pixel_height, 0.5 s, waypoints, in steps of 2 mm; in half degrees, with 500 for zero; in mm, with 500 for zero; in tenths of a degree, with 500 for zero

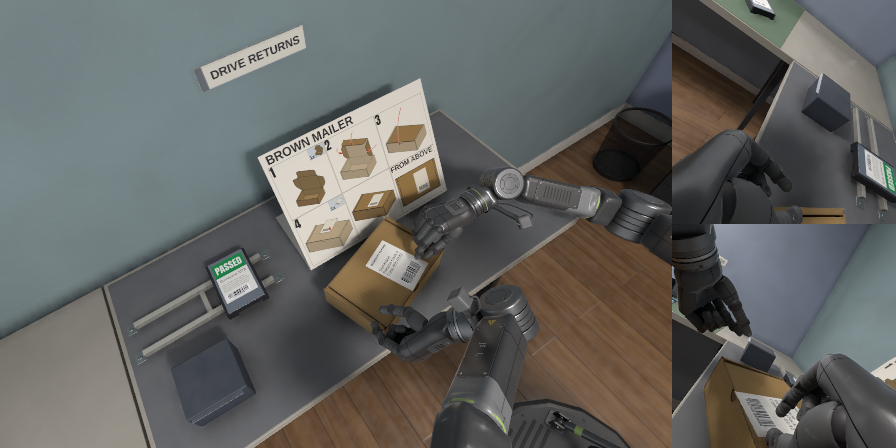R 127 734 414, -52 76 -39, -72 -63 -28, 4, tips 15 33 124, 15 61 125, 6 43 74, -10 40 66, -22 39 60. L 25 692 257, -65 43 63, 51 -36 78, 7, tips 15 -31 124, 16 -62 126, 6 -43 74, -10 -40 66, -21 -39 60. Base. Camera 1644, -7 82 56, 100 8 0

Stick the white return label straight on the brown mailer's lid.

R420256454500501500502t500499500i500501500m500500500r500501499l500500501 L381318476500500500501t500500500i500500500m500500499r500500500l500500500 B500500500
